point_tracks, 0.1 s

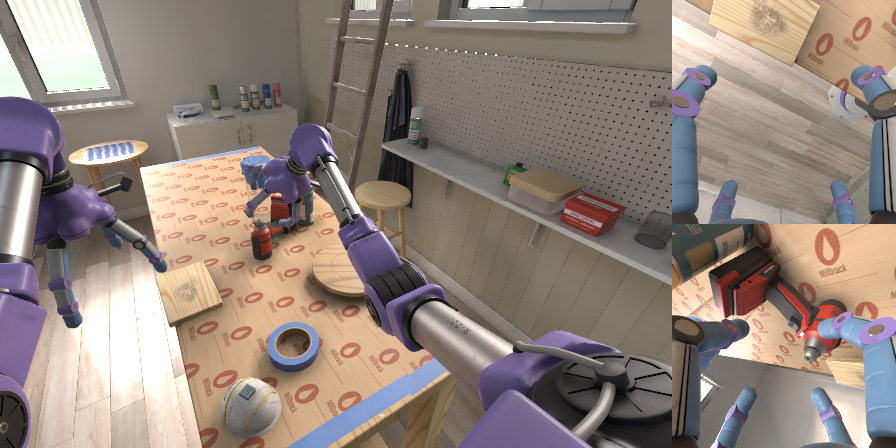R -193 -59 941, -51 47 72, -59 42 -69, 114, tips 0 -67 179, 66 0 179, 0 66 179, -66 0 179. L -452 94 616, 0 84 54, 97 -13 20, 195, tips 0 110 179, 110 0 179, 0 -110 179, -110 0 179. Camera 1551, 0 -84 -54
0: (284.9, 179.1, 0.855)
1: (284.3, 194.3, 0.987)
2: (250.4, 211.7, 0.895)
3: (0.000, -0.067, 0.179)
4: (0.066, 0.000, 0.179)
5: (0.000, 0.066, 0.179)
6: (-0.066, 0.000, 0.179)
10: (68.3, 219.1, 0.552)
11: (157.8, 264.2, 0.638)
12: (30.5, 282.2, 0.595)
13: (0.000, 0.110, 0.179)
14: (0.110, 0.000, 0.179)
15: (0.000, -0.110, 0.179)
16: (-0.110, 0.000, 0.179)

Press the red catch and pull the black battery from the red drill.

0: (288.0, 188.5, 0.837)
1: (287.3, 205.8, 0.967)
2: (249.6, 218.5, 0.873)
4: (0.067, 0.000, 0.179)
5: (0.000, 0.067, 0.179)
6: (-0.067, 0.000, 0.179)
10: (68.5, 219.1, 0.552)
11: (157.9, 264.2, 0.638)
12: (30.6, 282.1, 0.595)
